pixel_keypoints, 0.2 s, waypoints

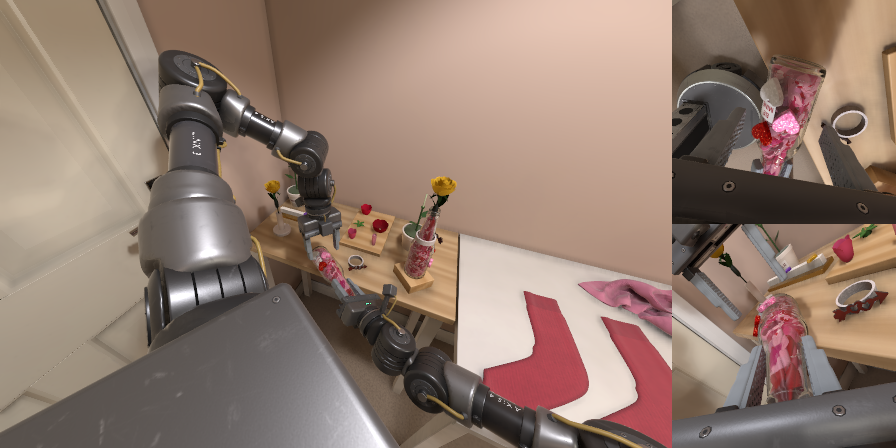R 18 165 616, -47 -42 77, 83 10 56, 36. L -37 77 660, 7 85 52, 87 -30 38, 75. Base. Head 54 39. Camera 568, 0 -78 -63

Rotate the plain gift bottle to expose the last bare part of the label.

R532635500499587503512587496 L479489492497534493469551492 B500500500
